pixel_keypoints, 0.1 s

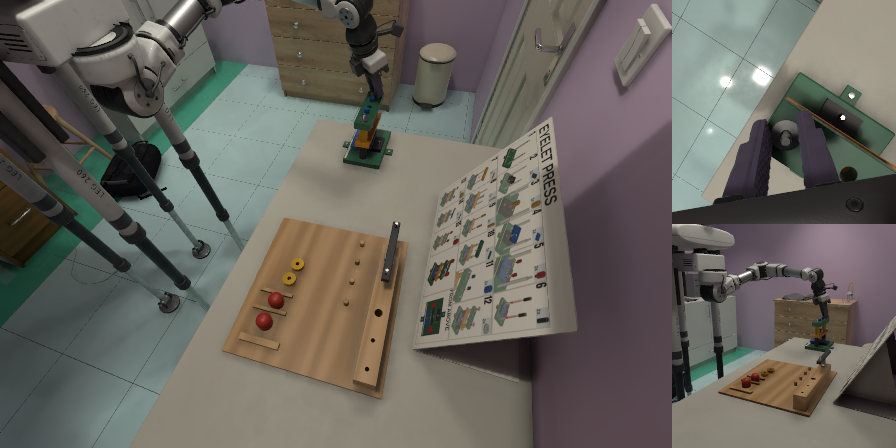R 111 -371 857, 32 44 84, 45 70 -55, 21. Base. Camera 639, -5 -59 -81

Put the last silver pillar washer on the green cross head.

R529240500534293503544305496
